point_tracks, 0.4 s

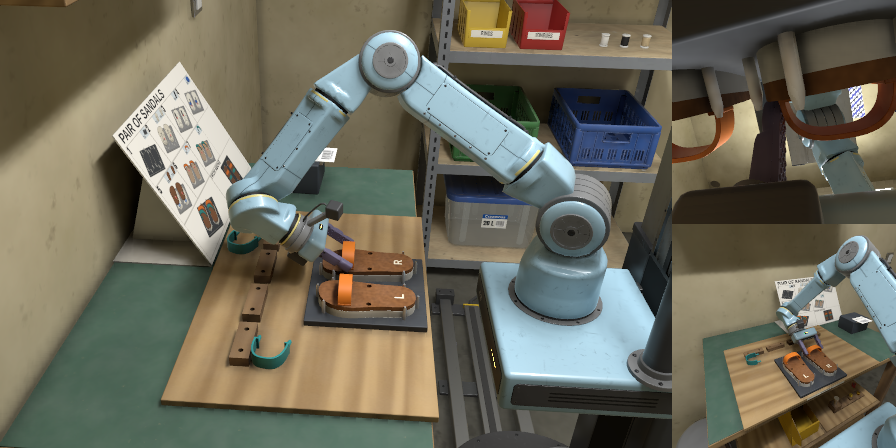R 16 70 1157, 81 52 27, 6 -53 85, 65. Camera 718, 2 -86 -52
0: (287.6, 227.2, 1.125)
1: (342.5, 276.5, 1.121)
2: (345.0, 248.8, 1.193)

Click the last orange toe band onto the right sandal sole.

0: (288.0, 232.1, 1.132)
1: (342.5, 279.5, 1.132)
2: (344.6, 256.0, 1.194)
